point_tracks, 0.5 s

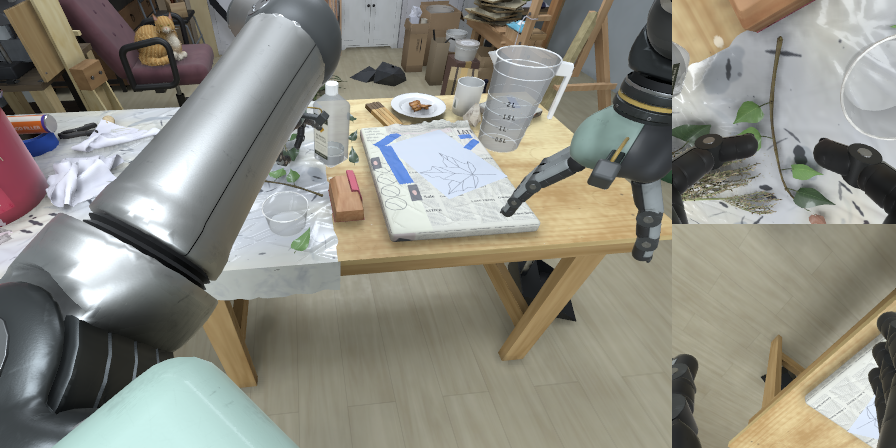R 301 -4 446, 0 72 69, -78 -44 46, 126, tips 0 -75 145, 23 74 147, 0 74 147, -23 74 147. L -101 -163 835, 5 61 79, -38 75 -55, 36, tips 0 29 128, 23 -102 129, 0 -25 131, -23 -102 129. Camera 595, 0 -72 -70
0: (629.0, 134.9, 0.363)
1: (642.4, 247.4, 0.412)
2: (515.7, 196.8, 0.479)
3: (0.000, -0.075, 0.145)
4: (0.023, 0.074, 0.147)
5: (0.000, 0.074, 0.147)
6: (-0.023, 0.074, 0.147)
10: (283.6, 109.8, 0.740)
11: (286.7, 161.5, 0.820)
12: (297.4, 146.2, 0.851)
13: (0.000, 0.029, 0.128)
14: (0.023, -0.102, 0.129)
15: (0.000, -0.025, 0.131)
16: (-0.023, -0.102, 0.129)

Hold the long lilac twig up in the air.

0: (629.3, 134.9, 0.362)
1: (642.5, 247.5, 0.412)
2: (515.8, 196.7, 0.479)
10: (293.4, 135.6, 0.819)
11: (296.9, 178.3, 0.903)
12: (303.7, 167.8, 0.925)
13: (0.000, 0.022, 0.129)
15: (0.000, -0.017, 0.131)
